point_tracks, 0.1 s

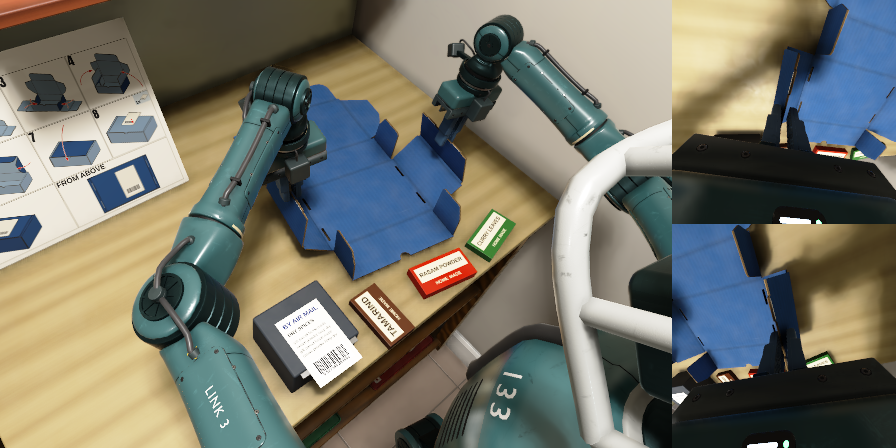R 207 -164 937, -24 61 75, 84 -26 48, 10. L -75 -54 814, -3 54 84, 87 -40 28, 10. Base. Camera 758, 13 -58 -80
0: (472.6, 84.1, 0.846)
1: (438.5, 137.8, 0.930)
2: (450.0, 135.0, 0.944)
10: (285.1, 140.5, 0.713)
11: (297.5, 186.5, 0.818)
12: (281.1, 193.4, 0.810)
base: (0.000, 0.000, 0.000)

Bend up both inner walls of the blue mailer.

0: (476.2, 85.4, 0.856)
1: (440.6, 138.7, 0.937)
2: (454.5, 135.3, 0.955)
10: (277.2, 146.2, 0.713)
11: (292.5, 190.6, 0.819)
12: (273.0, 198.8, 0.809)
